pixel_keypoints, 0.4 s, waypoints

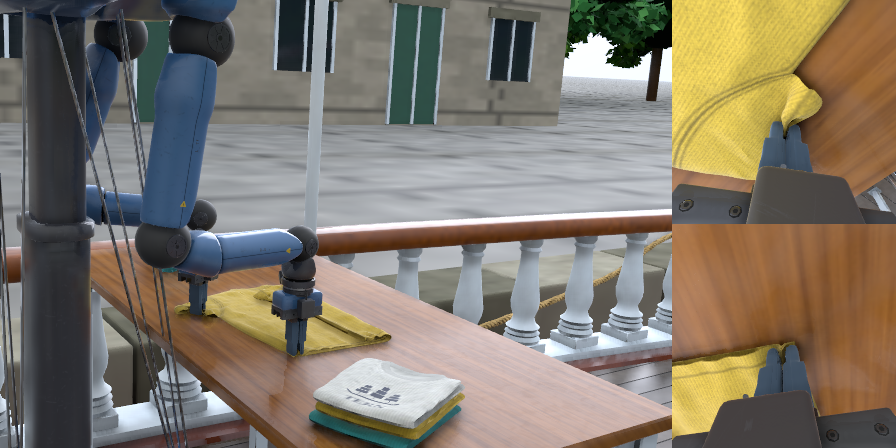R -85 259 1727, -6 98 19, -84 6 -54, 6. L -326 199 1951, -6 98 20, -46 15 -88, 4. Base. Camera 612, 6 -98 -20

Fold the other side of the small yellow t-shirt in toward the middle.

R465592502469673502455676500 L370529502367604504372601500 B500500500
